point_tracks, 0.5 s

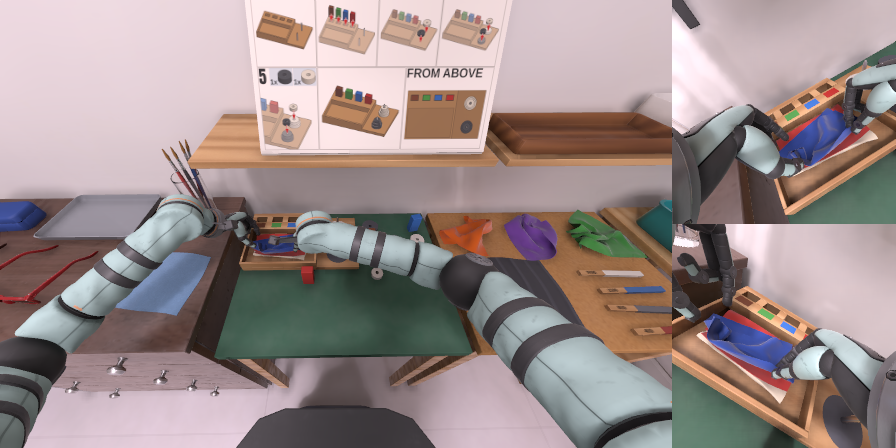R -114 68 636, -34 68 64, -1 -69 73, 0, tips 13 38 105, 13 49 106, 5 37 55. L -220 38 609, 38 67 63, 0 68 -73, 20, tips 13 -17 104, 13 -61 106, 5 -37 62. Base. Head 0 37. Camera 567, 0 -66 -75
0: (305.9, 217.4, 0.559)
1: (294.6, 249.8, 0.629)
2: (295.5, 244.4, 0.644)
3: (0.013, 0.038, 0.105)
4: (0.013, 0.049, 0.106)
5: (0.005, 0.037, 0.055)
10: (223.5, 204.9, 0.533)
11: (252.3, 242.4, 0.594)
12: (256.0, 231.7, 0.623)
13: (0.013, -0.017, 0.104)
14: (0.013, -0.061, 0.106)
15: (0.005, -0.037, 0.062)
base: (0.000, 0.000, 0.000)
head: (-0.002, 0.650)

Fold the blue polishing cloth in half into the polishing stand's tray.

0: (300.8, 212.1, 0.536)
1: (290.3, 243.2, 0.615)
2: (291.3, 237.4, 0.628)
3: (0.013, 0.047, 0.102)
4: (0.014, 0.040, 0.103)
10: (211.7, 205.1, 0.506)
11: (244.4, 241.5, 0.576)
12: (248.0, 229.7, 0.603)
15: (0.005, -0.036, 0.062)
